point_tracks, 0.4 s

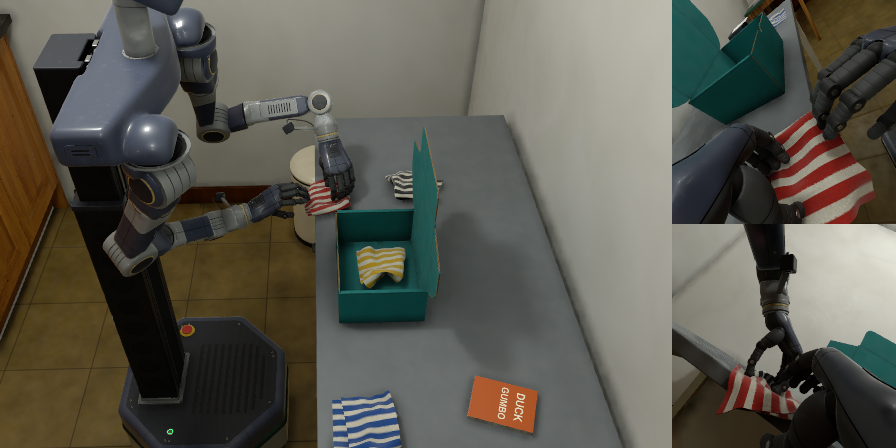R -107 -56 1850, 79 17 58, 49 -75 -45, 64, tips 15 8 124, 21 88 125, 4 87 125, -13 87 122, -28 89 109. L -13 -95 1876, 2 74 67, -34 -62 70, 47, tips 15 -16 125, 21 -77 125, 4 -78 125, -13 -78 122, -28 -80 109. Base. Camera 2044, 0 -72 -69
0: (257.4, 193.9, 1.780)
1: (288.4, 214.2, 1.869)
2: (302.8, 190.4, 1.831)
3: (0.015, 0.008, 0.124)
4: (0.021, 0.088, 0.125)
5: (0.004, 0.087, 0.125)
6: (-0.013, 0.087, 0.122)
7: (-0.028, 0.089, 0.109)
10: (329.3, 152.9, 1.796)
11: (326.3, 181.3, 1.899)
12: (334.5, 195.6, 1.853)
13: (0.015, -0.016, 0.125)
14: (0.021, -0.077, 0.125)
15: (0.004, -0.078, 0.125)
16: (-0.013, -0.078, 0.122)
17: (-0.028, -0.080, 0.109)
base: (0.000, 0.000, 0.000)

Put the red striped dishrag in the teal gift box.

0: (266.0, 191.3, 1.788)
1: (297.3, 210.2, 1.875)
2: (310.1, 189.3, 1.841)
3: (0.015, 0.016, 0.124)
4: (0.021, 0.083, 0.125)
5: (0.004, 0.084, 0.125)
6: (-0.013, 0.083, 0.122)
7: (-0.028, 0.085, 0.109)
10: (329.3, 153.4, 1.798)
11: (326.2, 181.7, 1.902)
12: (334.4, 196.1, 1.854)
13: (0.015, -0.015, 0.125)
15: (0.005, -0.078, 0.125)
